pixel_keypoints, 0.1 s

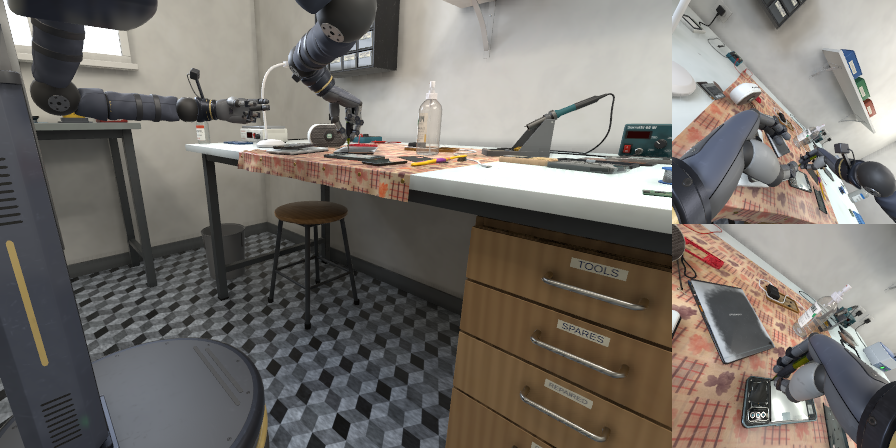R 33 -246 941, 13 92 37, 89 -28 37, 3, tips 15 37 124, 24 54 126, 6 54 125, -10 43 56, -22 42 51. L -228 -357 1013, 85 15 -50, -53 25 -81, 35, tips 15 -22 124, 24 -72 125, 6 -72 125, -10 -40 66, -22 -39 59. Base. Camera 856, 0 -96 -29

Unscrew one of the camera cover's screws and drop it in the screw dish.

R506297497509367501513365499t502515495i497490496m500495497r500500500l501499500 L395322500417320504428321496t500500500i500500500m500500500r500500500l500500499 B500500500
